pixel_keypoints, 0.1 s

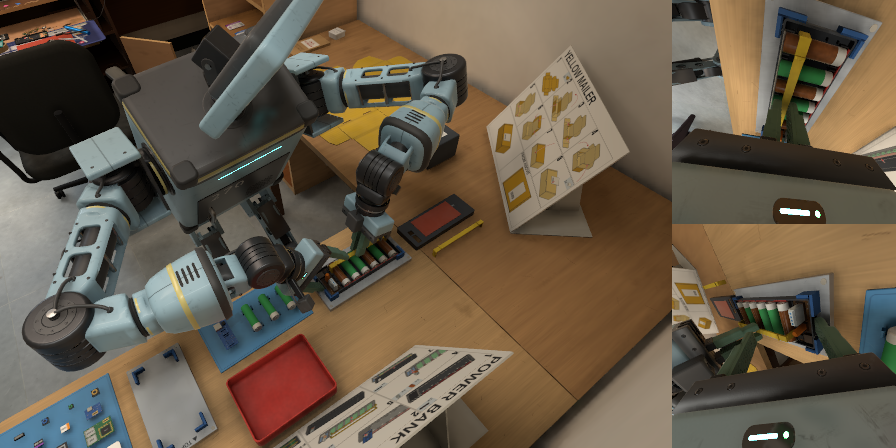R -12 102 889, 59 17 79, -58 77 27, 82. L 50 54 928, -17 73 66, 57 62 -54, 9. Base. Camera 802, -4 -64 -77

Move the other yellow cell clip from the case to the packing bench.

R455564501505543497482591500 L534472498525537500519528497 B500500501
